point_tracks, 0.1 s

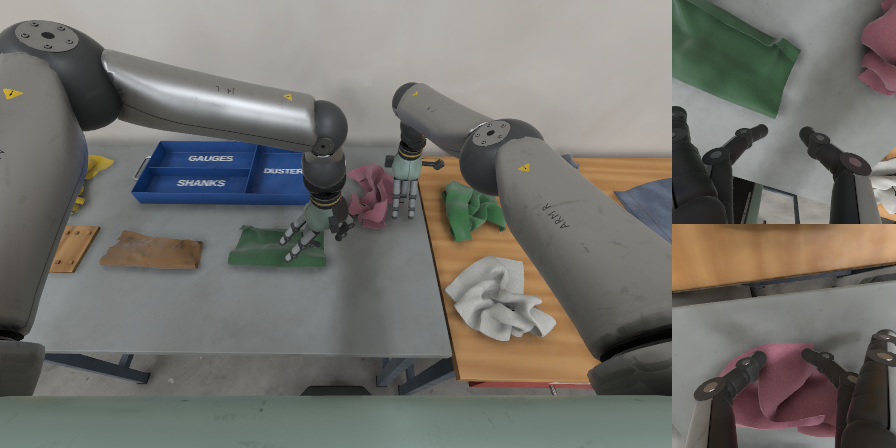R 190 -99 856, 1 57 82, -5 82 -57, 39, tips 0 -29 145, 23 98 133, 0 28 147, -23 103 129. L -19 36 670, 1 58 81, 94 -29 20, 36, tips 0 27 145, 23 -102 129, 0 -26 147, -23 -102 130. Base. Head 0 54. Camera 665, 0 -58 -82
0: (406.3, 159.9, 0.757)
1: (397.6, 182.6, 0.873)
2: (399.1, 197.6, 0.839)
3: (0.000, -0.029, 0.145)
4: (0.023, 0.098, 0.133)
5: (0.000, 0.028, 0.147)
6: (-0.023, 0.103, 0.129)
10: (325.2, 205.9, 0.573)
11: (338.1, 234.8, 0.676)
12: (315.7, 241.8, 0.665)
13: (0.000, 0.027, 0.145)
14: (0.023, -0.102, 0.129)
15: (0.000, -0.026, 0.147)
16: (-0.023, -0.102, 0.130)
base: (0.000, 0.000, 0.000)
head: (-0.001, 0.949)

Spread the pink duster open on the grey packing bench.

0: (405.8, 161.7, 0.761)
1: (397.2, 184.1, 0.877)
2: (398.7, 199.0, 0.843)
4: (0.023, 0.102, 0.129)
5: (0.000, 0.027, 0.147)
6: (-0.023, 0.102, 0.129)
10: (325.1, 205.9, 0.573)
11: (338.0, 234.8, 0.676)
12: (315.6, 241.8, 0.665)
14: (0.023, -0.102, 0.130)
16: (-0.023, -0.103, 0.129)
head: (-0.003, 0.949)
